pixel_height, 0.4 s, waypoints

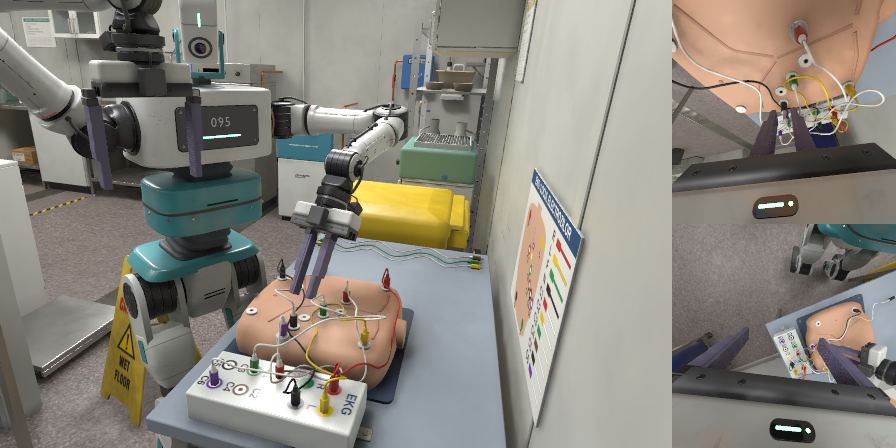R -282 164 663, 0 100 0, 74 0 68, 128. L -49 398 729, -27 85 -46, 86 0 -51, 25. Base. Camera 538, 1 34 94, 100 -3 0

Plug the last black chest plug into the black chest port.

R152174373 L311258175529487485500 B500500500
